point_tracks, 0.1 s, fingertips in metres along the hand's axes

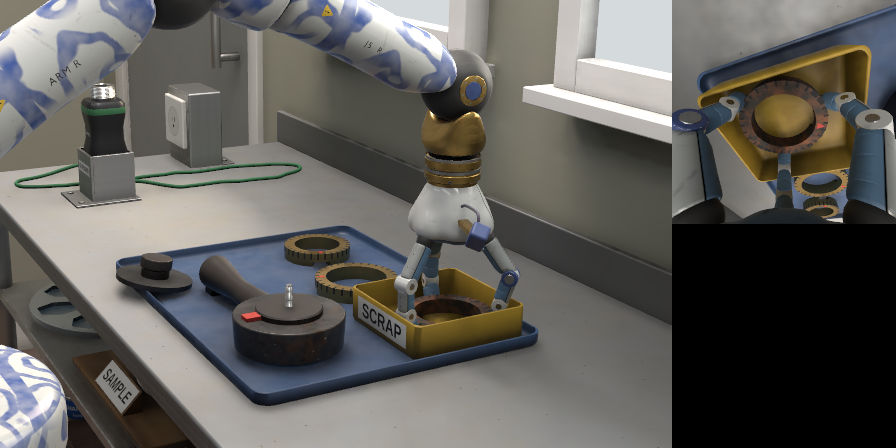R 122 96 1231, -1 95 30, -95 -10 29, 92, tips 0 -54 147, 46 27 147, -46 27 147. Camera 481, 1 -96 -30
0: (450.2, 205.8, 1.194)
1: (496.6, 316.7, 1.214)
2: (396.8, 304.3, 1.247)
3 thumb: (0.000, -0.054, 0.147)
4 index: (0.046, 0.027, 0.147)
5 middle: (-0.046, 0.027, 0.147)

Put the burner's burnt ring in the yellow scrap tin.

0: (450.0, 206.9, 1.195)
1: (496.3, 317.7, 1.215)
2: (397.2, 305.4, 1.247)
3 thumb: (0.000, -0.055, 0.146)
4 index: (0.047, 0.027, 0.147)
5 middle: (-0.048, 0.028, 0.147)
